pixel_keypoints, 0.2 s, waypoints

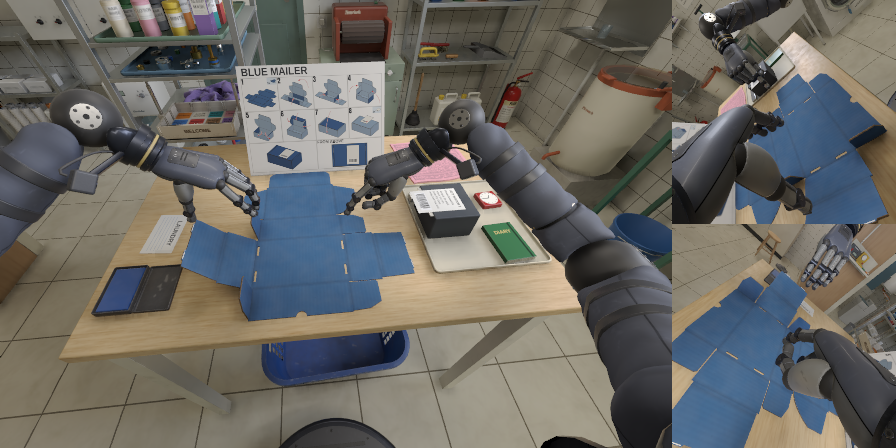R 85 -34 582, -14 68 72, -99 -3 -17, 0, tips 33 78 95, 28 110 121, 5 40 64, -10 37 59, -22 38 55. L -211 -20 509, 8 62 78, -99 12 0, 96, tips 15 12 123, 21 -104 125, 4 -106 125, -13 -105 122, -29 -103 103. Base. Camera 534, 0 -67 -74

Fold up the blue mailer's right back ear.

R556406505544476505535476506t500500501i500500500m500500500r500500500l500500500 L355405500357488500416476500t500491501i500505501m500505500r500504499l501502501 B500500500
